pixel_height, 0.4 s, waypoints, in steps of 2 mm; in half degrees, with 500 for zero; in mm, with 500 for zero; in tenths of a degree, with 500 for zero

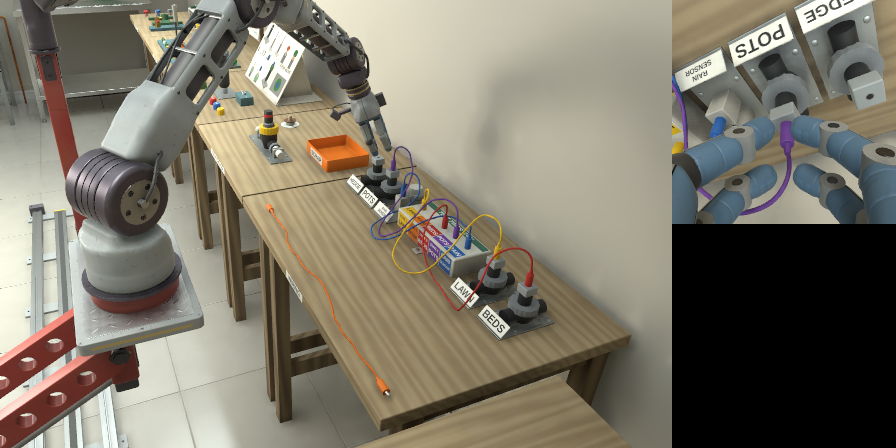R 129 601 1411, 39 92 0, 1 0 100, 9, tips 18 -13 147, 18 12 146, -18 14 146, -18 -13 146. Base. Camera 1602, 1 51 86, 100 -2 0

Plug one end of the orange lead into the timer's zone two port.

R367139526499481516514t500492500i500509500m500508500r500491500 B500500500
